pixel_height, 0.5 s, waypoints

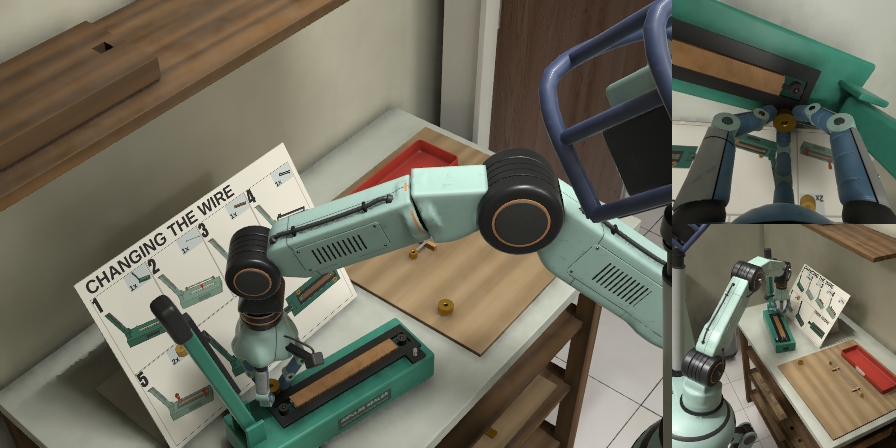R -146 1130 904, 0 100 -1, -92 -1 -40, 21, tips 0 -18 146, 16 10 146, -16 9 146. Base. Camera 1214, -3 67 74, 100 4 0

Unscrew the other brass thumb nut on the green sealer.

R270385085501373500485t500512494i484489491m516492491 B500500500
